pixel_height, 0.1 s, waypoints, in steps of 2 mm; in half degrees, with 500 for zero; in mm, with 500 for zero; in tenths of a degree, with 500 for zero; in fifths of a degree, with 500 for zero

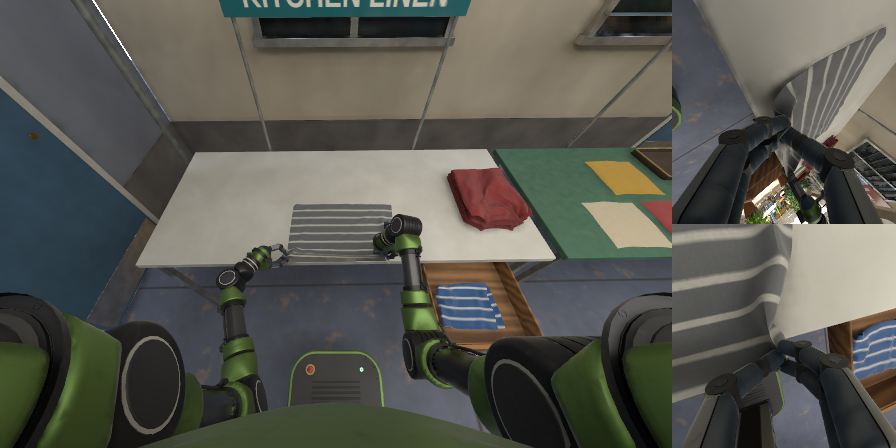R 208 812 416, 26 96 7, 96 -25 -9, 0, tips 0 -9 144, 12 2 146, -12 1 145. L -203 814 416, 57 68 46, 14 -63 76, 0, tips 0 3 144, 12 -3 146, -12 -3 148. Base. Head 0 55. Camera 1654, 0 82 57, 100 0 0

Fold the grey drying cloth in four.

R387256417500499509538t500478502i500528501m500527502 L285257416501500500536t500526501i500474500m500477499 B500500500 E500499
